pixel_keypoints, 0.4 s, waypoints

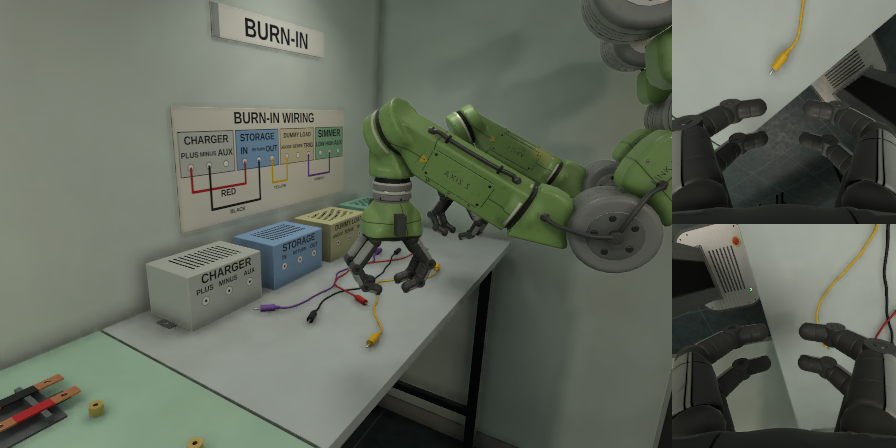R 283 30 976, 0 97 25, -72 -18 67, 27, tips 18 -22 131, 18 22 131, -18 22 131, -18 -22 131. L 85 106 677, -1 97 26, 98 -5 20, 32, tips 18 24 131, 18 -24 131, -18 -24 131, -18 24 131. Base. Camera 397, 1 -97 -25

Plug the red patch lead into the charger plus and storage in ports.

R623442500629521498609515503t500500500i500500500m500500500r500500500 L553489500567594501533598500t500500500i500500500m500500500r500500500 B575416502
